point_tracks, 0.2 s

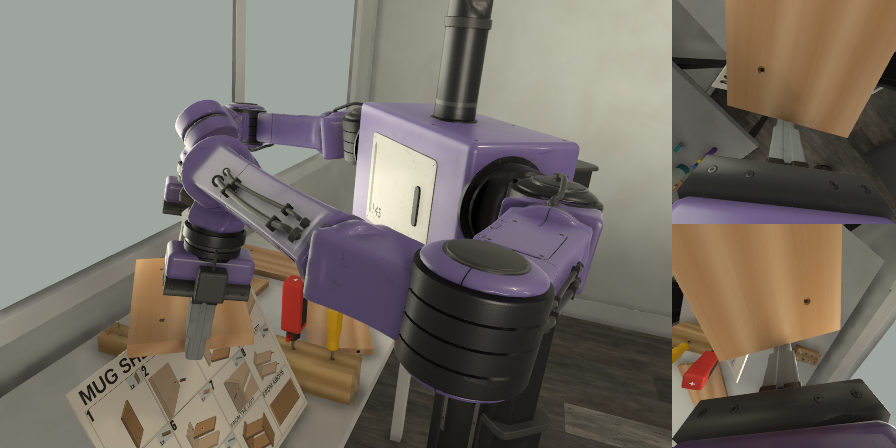R -247 49 911, -24 92 30, -93 -13 -33, 0. L -169 145 662, -23 94 26, 93 13 35, 0. Base. Camera 1458, 7 -94 -34
0: (196.7, 184.1, 0.874)
1: (191.1, 253.5, 0.914)
2: (178.7, 252.1, 0.908)
10: (210.5, 251.5, 0.631)
11: (202.3, 344.6, 0.666)
12: (185.3, 343.8, 0.659)
base: (0.000, 0.000, 0.000)

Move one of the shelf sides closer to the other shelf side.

0: (198.7, 183.5, 0.870)
1: (192.6, 254.0, 0.907)
2: (180.1, 252.6, 0.900)
10: (212.3, 247.7, 0.636)
11: (203.4, 339.1, 0.673)
12: (186.6, 338.1, 0.666)
base: (-0.002, 0.000, 0.014)
